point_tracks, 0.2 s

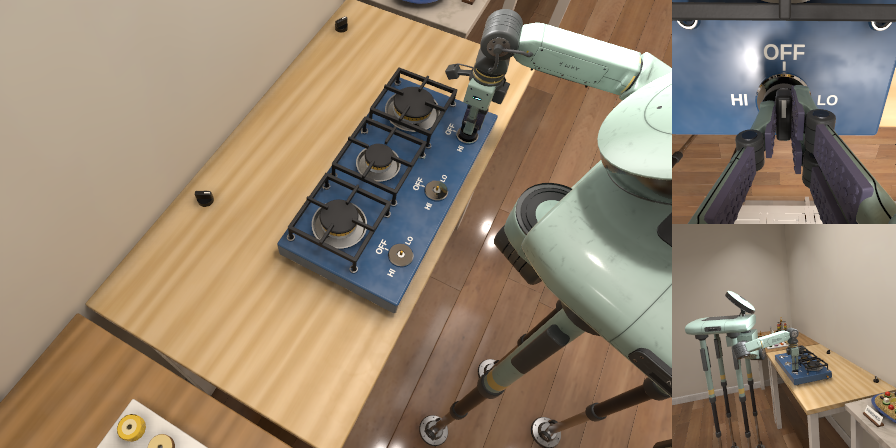R 308 -228 1143, 0 50 87, 49 -76 43, 11. Base. Camera 983, 0 -50 -87
0: (483.5, 84.3, 1.039)
1: (467.7, 127.7, 1.137)
2: (472.7, 118.7, 1.150)
base: (0.000, 0.000, 0.000)

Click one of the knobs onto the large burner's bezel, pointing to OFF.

0: (482.7, 86.8, 1.046)
1: (467.8, 128.3, 1.145)
2: (471.1, 122.3, 1.154)
